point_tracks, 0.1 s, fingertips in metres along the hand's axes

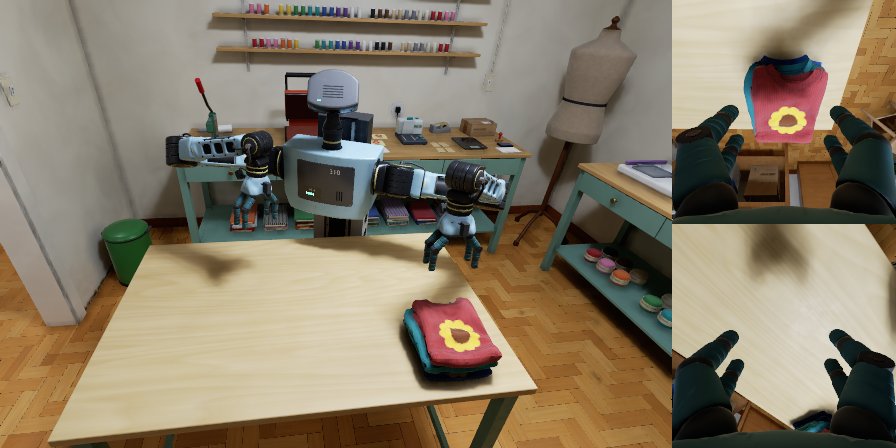R -237 -18 1070, -10 90 42, 62 -27 73, 94, tips 18 -55 131, 19 55 131, -19 55 131, -19 -55 131. L 289 94 909, -2 91 41, 99 -4 13, 95, tips 19 56 131, 19 -56 132, -19 -55 131, -19 55 131. Base. Camera 788, 4 -85 -53
0: (255.8, 178.3, 1.019)
1: (239.6, 221.9, 1.028)
2: (269.8, 212.0, 1.112)
3 thumb: (0.018, -0.055, 0.131)
4 index: (0.019, 0.055, 0.131)
5 middle: (-0.019, 0.055, 0.131)
6 ring: (-0.019, -0.055, 0.131)
10: (456.7, 216.3, 0.860)
11: (470.9, 258.8, 0.917)
12: (427.6, 261.3, 0.902)
13 thumb: (0.019, 0.056, 0.131)
14 index: (0.019, -0.056, 0.132)
15 middle: (-0.019, -0.055, 0.131)
16 ring: (-0.019, 0.055, 0.131)
base: (0.000, 0.000, 0.000)

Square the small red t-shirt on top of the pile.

0: (255.8, 178.3, 1.019)
1: (239.5, 222.0, 1.027)
2: (269.9, 212.0, 1.112)
4 index: (0.019, 0.056, 0.131)
5 middle: (-0.019, 0.056, 0.131)
6 ring: (-0.019, -0.056, 0.131)
10: (448.3, 205.8, 0.900)
11: (462.0, 247.0, 0.958)
12: (420.4, 249.0, 0.943)
15 middle: (-0.019, -0.056, 0.131)
16 ring: (-0.019, 0.056, 0.131)
